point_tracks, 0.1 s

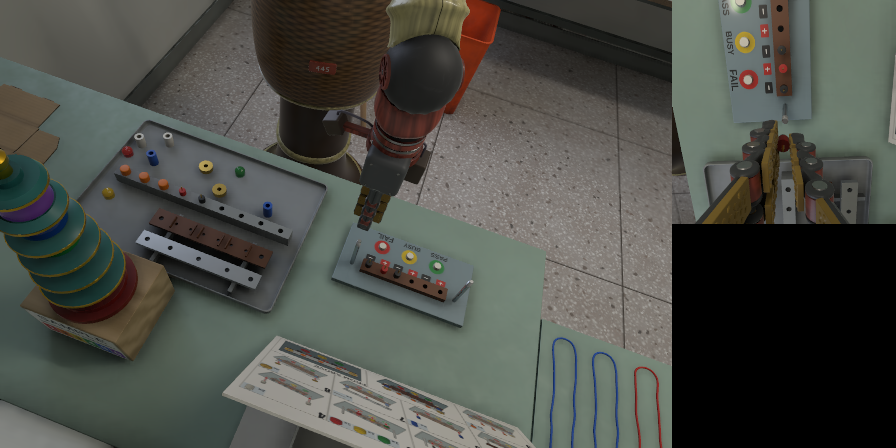R 49 -13 689, -14 51 85, -34 78 -53, 9. Base. Camera 743, 13 -52 -84
0: (384.5, 167.0, 0.587)
1: (369.3, 207.4, 0.696)
2: (363.7, 221.9, 0.681)
base: (0.000, 0.000, 0.000)

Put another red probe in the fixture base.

0: (423.3, 182.8, 0.585)
1: (401.7, 223.4, 0.692)
2: (398.5, 233.5, 0.681)
